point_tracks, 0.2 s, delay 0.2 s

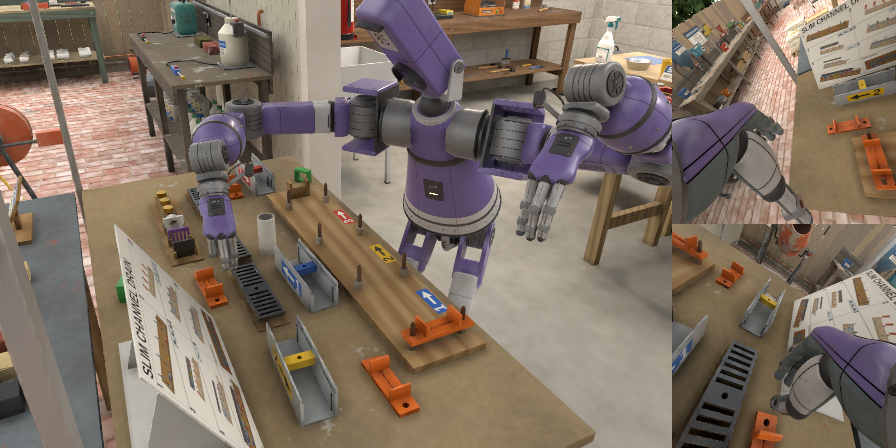R -227 77 1157, 0 88 47, 24 46 -86, 20, tips 15 29 124, 23 64 126, 6 64 125, -10 41 66. L 329 -13 884, 1 88 47, 63 -37 69, 96, tips 15 12 123, 21 -106 124, 4 -106 125, -13 -107 122. Base. Camera 728, 0 -88 -47
0: (222.3, 208.6, 1.100)
1: (227.3, 254.4, 1.174)
2: (228.6, 264.2, 1.139)
3: (0.015, 0.029, 0.124)
4: (0.023, 0.064, 0.126)
5: (0.006, 0.064, 0.125)
6: (-0.010, 0.041, 0.066)
10: (551.4, 144.9, 0.828)
11: (550.8, 203.0, 0.924)
12: (524.0, 228.7, 0.844)
13: (0.015, 0.012, 0.123)
14: (0.021, -0.106, 0.124)
15: (0.004, -0.106, 0.125)
16: (-0.013, -0.107, 0.122)
base: (0.000, 0.000, 0.000)

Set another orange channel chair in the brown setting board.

0: (202.8, 213.2, 1.127)
1: (206.6, 258.1, 1.199)
2: (211.7, 266.9, 1.168)
3: (0.015, 0.029, 0.125)
4: (0.023, 0.065, 0.126)
5: (0.006, 0.065, 0.125)
10: (551.1, 146.2, 0.828)
11: (550.6, 204.0, 0.924)
12: (523.8, 230.0, 0.845)
